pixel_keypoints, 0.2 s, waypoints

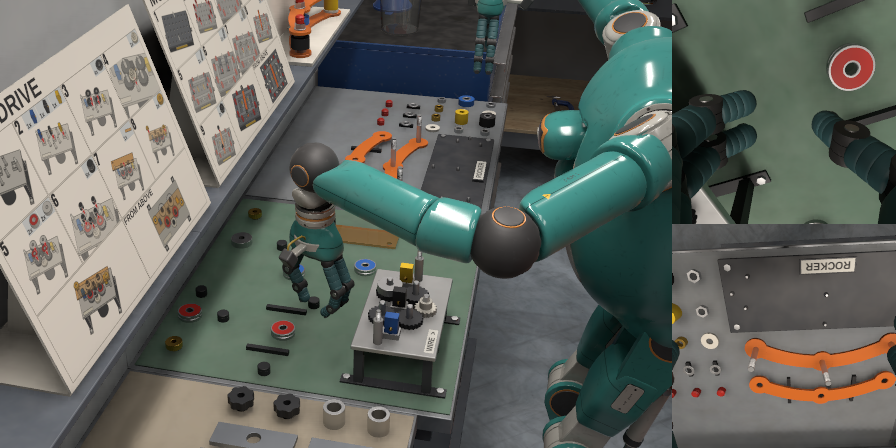R 313 -354 1880, 0 86 52, -22 50 -84, 126, tips 0 -75 146, 12 74 147, -12 74 147. L -30 119 1426, 1 86 52, -80 -30 51, 34, tips 0 26 146, 12 -25 147, -12 -25 147. Base. Camera 919, 0 -86 -52

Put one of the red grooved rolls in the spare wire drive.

R653161500 L474513502459598504493620499t500507500i500492500m500492500 B500500500
